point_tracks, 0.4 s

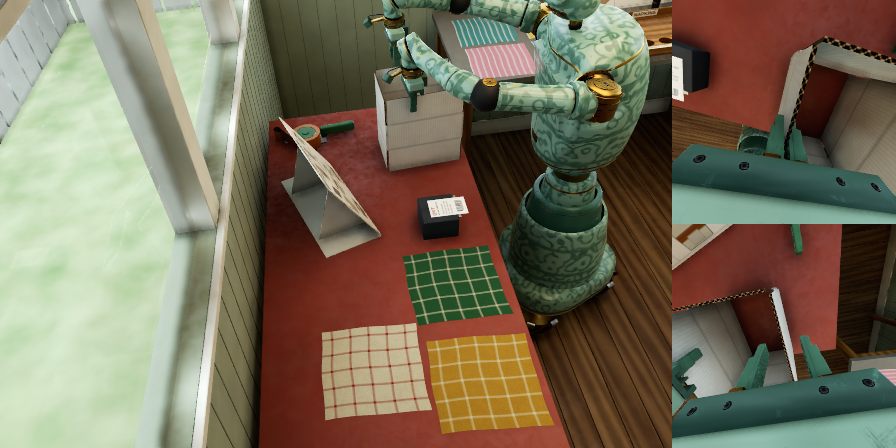R 200 -564 2017, 10 71 70, -15 -69 71, 45. L 250 -380 1928, 11 71 69, -15 -68 72, 3. Base. Camera 1353, -11 -71 -70
0: (393.0, 23.9, 1.933)
1: (396.1, 61.9, 1.994)
2: (391.8, 52.6, 2.040)
10: (411.2, 73.5, 1.845)
11: (410.9, 104.4, 1.937)
12: (412.7, 108.1, 1.920)
base: (0.000, 0.000, 0.000)

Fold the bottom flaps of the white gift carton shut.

0: (399.8, 23.4, 1.926)
1: (402.8, 61.4, 1.987)
2: (398.3, 52.1, 2.034)
10: (411.8, 75.1, 1.839)
11: (411.1, 105.0, 1.933)
12: (412.5, 108.6, 1.920)
